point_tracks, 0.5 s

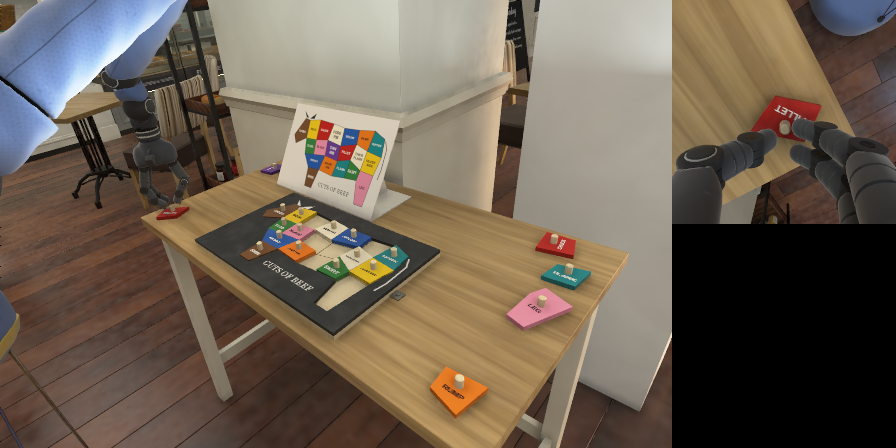R -478 -74 1200, 11 86 49, -98 18 -10, 14, tips 0 -19 176, 15 18 178, -15 17 178. Base. Camera 529, -10 -86 -49
0: (155.8, 158.2, 1.140)
1: (175.1, 196.4, 1.201)
2: (163.2, 198.4, 1.198)
3: (0.000, -0.019, 0.176)
4: (0.015, 0.018, 0.178)
5: (-0.015, 0.017, 0.178)
base: (0.000, 0.000, 0.000)

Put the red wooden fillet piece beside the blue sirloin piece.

0: (157.5, 162.4, 1.147)
1: (174.4, 200.5, 1.208)
2: (166.6, 201.8, 1.205)
3: (0.000, -0.016, 0.177)
4: (0.015, 0.014, 0.177)
5: (-0.015, 0.008, 0.178)
